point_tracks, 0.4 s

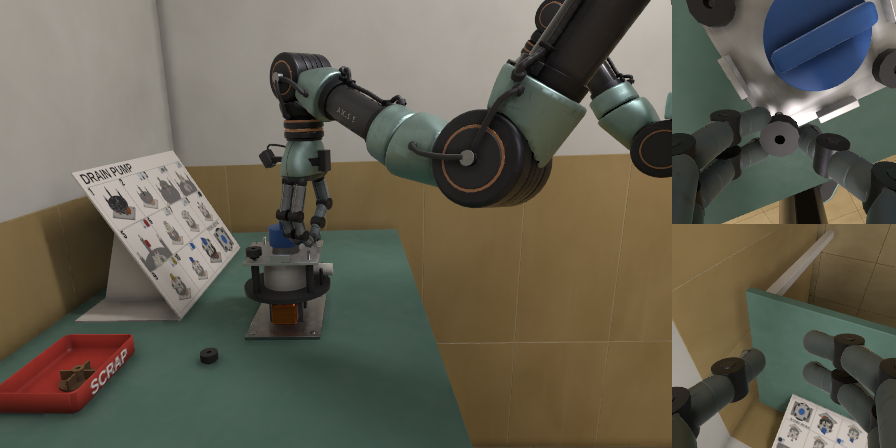R 352 -227 1007, -34 73 59, 5 65 -76, 24, tips 0 -21 145, 12 20 146, -12 20 146. L -43 15 712, 3 97 26, 54 -23 81, 16, tips 0 16 145, 12 -16 146, -12 -17 146. Base. Camera 349, -3 -97 -24
0: (523.8, 71.5, 0.936)
1: (489.2, 116.8, 1.023)
2: (495.5, 126.0, 0.990)
3: (0.000, -0.021, 0.145)
4: (0.012, 0.020, 0.146)
5: (-0.012, 0.020, 0.146)
10: (304.3, 156.4, 0.681)
11: (314.4, 229.8, 0.726)
12: (301.1, 235.5, 0.697)
13: (0.000, 0.016, 0.145)
14: (0.012, -0.016, 0.146)
15: (-0.012, -0.017, 0.146)
base: (0.000, 0.000, 0.000)

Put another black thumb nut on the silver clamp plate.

0: (523.8, 71.5, 0.936)
1: (489.1, 116.8, 1.024)
2: (495.4, 126.1, 0.990)
3: (0.000, -0.022, 0.145)
4: (0.012, 0.021, 0.146)
10: (303.3, 156.6, 0.681)
11: (310.9, 231.0, 0.721)
12: (302.9, 234.5, 0.703)
13: (0.000, 0.001, 0.139)
14: (0.012, -0.004, 0.142)
15: (-0.012, -0.005, 0.142)
